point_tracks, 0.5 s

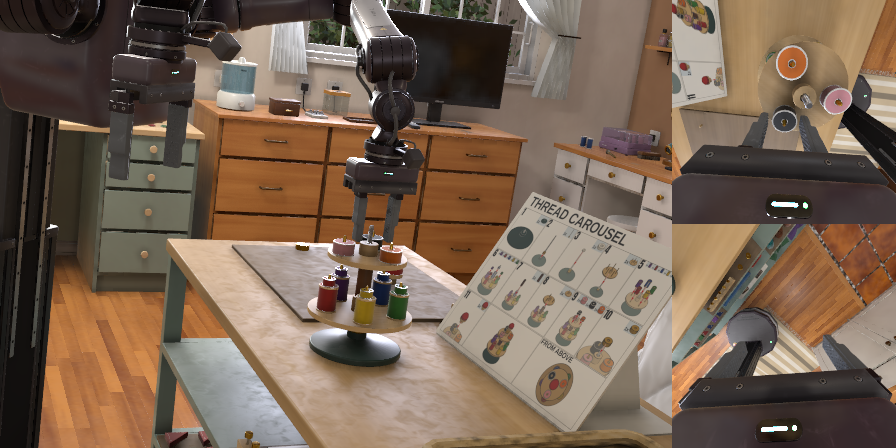R -216 -71 1119, -13 97 22, -33 17 -93, 110. L 61 16 1593, -13 96 23, -92 -3 -40, 44. Base. Camera 542, 13 -97 -22
0: (156.0, 56.2, 1.093)
1: (173.6, 155.5, 1.180)
2: (116.0, 167.7, 1.059)
10: (382.5, 161.0, 1.565)
11: (354.3, 232.5, 1.580)
12: (389.9, 233.4, 1.606)
base: (0.000, 0.000, 0.000)

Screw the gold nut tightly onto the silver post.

0: (155.4, 56.1, 1.093)
1: (173.3, 155.2, 1.180)
2: (115.5, 167.6, 1.059)
10: (381.4, 140.9, 1.627)
11: (357.0, 211.3, 1.634)
12: (384.5, 209.6, 1.676)
